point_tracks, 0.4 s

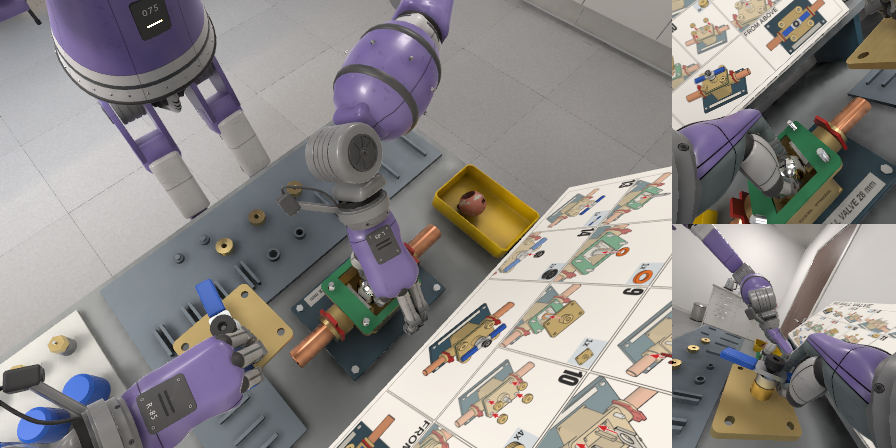R -100 145 449, 31 11 94, 80 -56 -20, 0, tips 16 45 121, 24 51 124, 5 41 118, -11 43 56. L 61 103 572, 7 53 85, -49 -72 49, 48, tips 15 -16 124, 17 -52 126, 4 -106 125, -12 -107 122. Base. Camera 605, -2 -48 -88
0: (171.4, 380.0, 0.336)
1: (239.3, 355.9, 0.451)
2: (252.7, 347.2, 0.447)
3: (0.016, 0.045, 0.121)
4: (0.024, 0.051, 0.124)
5: (0.005, 0.041, 0.118)
6: (-0.011, 0.043, 0.056)
10: (379.3, 256.8, 0.471)
11: (365.2, 276.2, 0.589)
12: (390.7, 314.3, 0.556)
13: (0.015, -0.016, 0.124)
14: (0.017, -0.052, 0.126)
15: (0.004, -0.106, 0.125)
16: (-0.012, -0.107, 0.122)
base: (0.000, 0.000, 0.000)

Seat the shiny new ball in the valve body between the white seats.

0: (169.9, 379.9, 0.333)
1: (238.0, 355.3, 0.448)
2: (251.6, 346.6, 0.444)
3: (0.017, 0.071, 0.108)
4: (0.018, 0.030, 0.113)
5: (0.004, 0.035, 0.113)
6: (-0.011, 0.044, 0.056)
10: (378.4, 257.8, 0.474)
11: (367.2, 280.8, 0.589)
12: (387.0, 310.4, 0.563)
13: (0.016, -0.025, 0.123)
14: (0.017, -0.045, 0.124)
16: (-0.012, -0.106, 0.122)
